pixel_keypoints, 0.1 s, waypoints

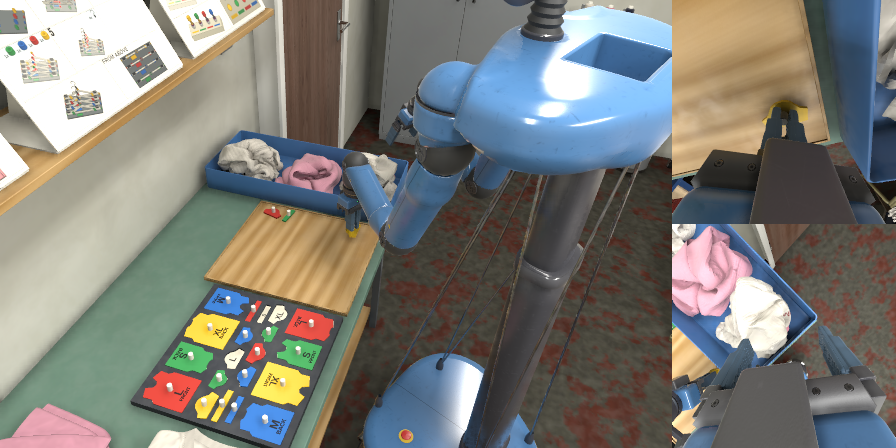R 217 -291 1807, -28 50 82, 80 -35 49, 94. L 52 3 1726, -2 79 61, 74 -40 54, 11. Base. Camera 1105, 2 -79 -62

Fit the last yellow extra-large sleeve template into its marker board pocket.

R578331500551374500577360500 L517444488518490487514494490
